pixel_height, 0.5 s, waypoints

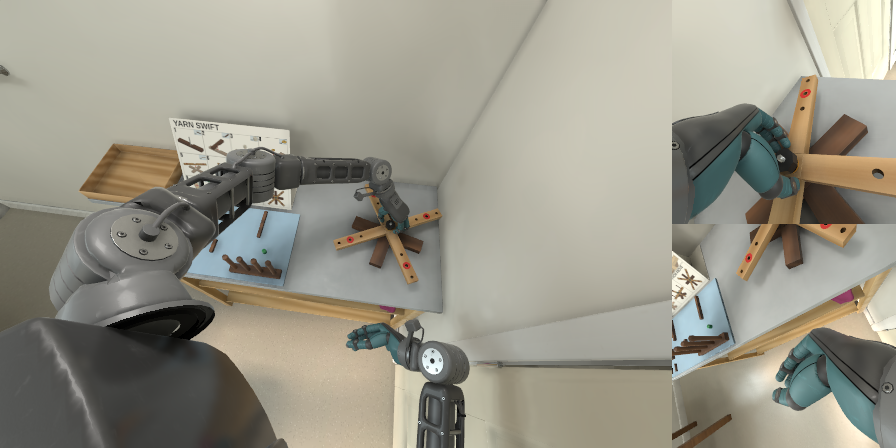R 41 707 49, -94 33 -12, 22 80 55, 10, tips 15 34 125, 21 59 125, 4 59 125, -12 60 122. L 183 790 419, -2 100 2, -80 -2 60, 43, tips 15 -17 124, 24 -75 125, 6 -76 125, -10 -41 61. Base. Head 61 62. Camera 879, 0 88 47, 100 0 0

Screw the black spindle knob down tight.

R352340172t500500499i500500500m500500500r500500500 L389225089499421498498t500499501i500500500m500501500r500500504 B500500500 E500500
